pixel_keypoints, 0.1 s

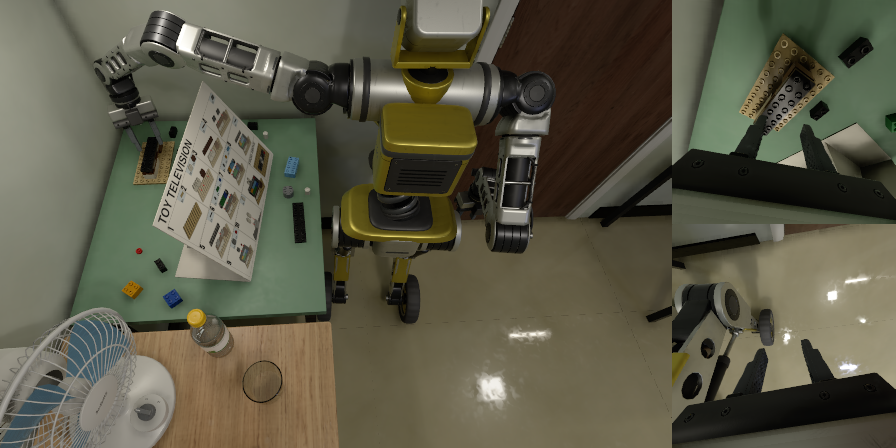R 435 -26 1290, -4 51 86, 99 -12 12, 48. L -530 -229 1082, 10 72 69, 89 -37 25, 48. Base. Camera 1677, 4 -51 -86

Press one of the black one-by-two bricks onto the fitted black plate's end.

R639457500 L295316499329366504306383497 B500500500
